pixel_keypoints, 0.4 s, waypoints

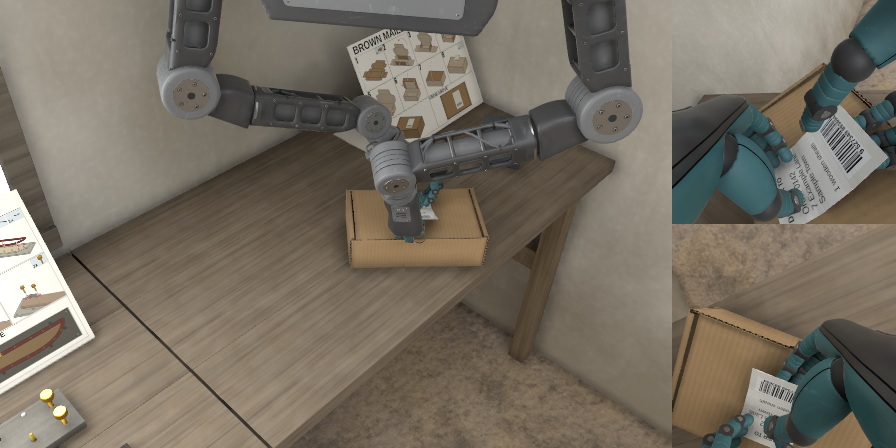R 166 -28 1344, 27 -18 94, 1 98 19, 36, tips 15 23 124, 21 72 125, 3 75 125, -13 71 122. L 167 -52 1415, -1 76 65, -100 2 -3, 31, tips 15 -26 124, 21 -70 125, 4 -73 125, -12 -76 122. Base. Camera 966, 1 -76 -65

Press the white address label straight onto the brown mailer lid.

R571490498581456498581492498t500500500i500499500m501497500r500500500 L581395502562464502590465502t500505500i500497501m500498501r500500500 B500500500
